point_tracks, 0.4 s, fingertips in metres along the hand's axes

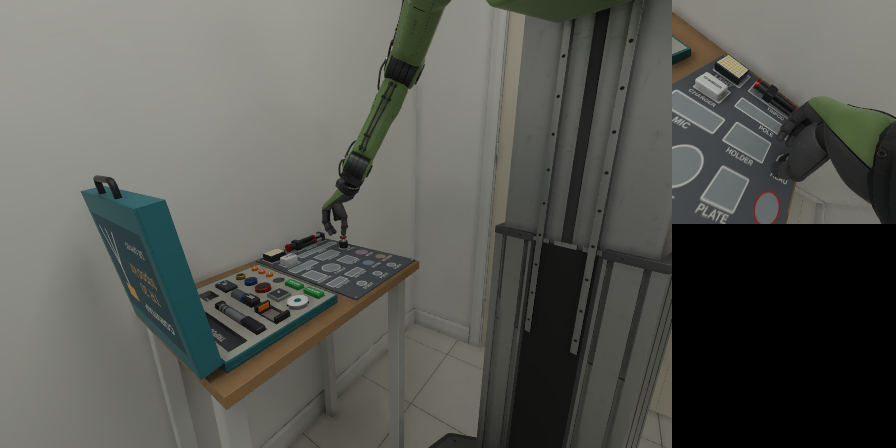R 5 22 964, 16 96 23, -73 -4 68, 31, tips 15 24 124, 24 69 126, 6 70 125, -10 40 66. Base. Camera 1159, -6 -96 -27
0: (330.5, 192.7, 0.937)
1: (342.5, 230.4, 0.947)
2: (330.7, 229.5, 0.982)
3 thumb: (0.015, 0.024, 0.124)
4 index: (0.024, 0.069, 0.126)
5 middle: (0.006, 0.070, 0.125)
6 ring: (-0.010, 0.040, 0.066)
base: (0.000, 0.000, 0.000)

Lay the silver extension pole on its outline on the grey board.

0: (324.5, 194.6, 0.916)
1: (339.6, 231.9, 0.930)
2: (325.2, 232.9, 0.953)
